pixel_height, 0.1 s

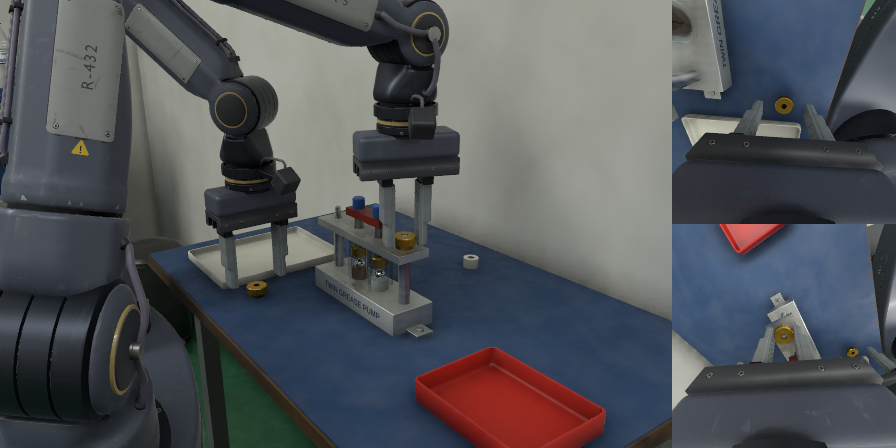R 73 249 675, 0 100 0, -99 0 -17, 27. L -118 332 770, -1 100 0, -84 -1 -54, 60. Base. Camera 367, -1 33 94, 100 3 0

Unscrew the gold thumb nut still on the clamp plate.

R403233118500440500489 L255271035500500500500
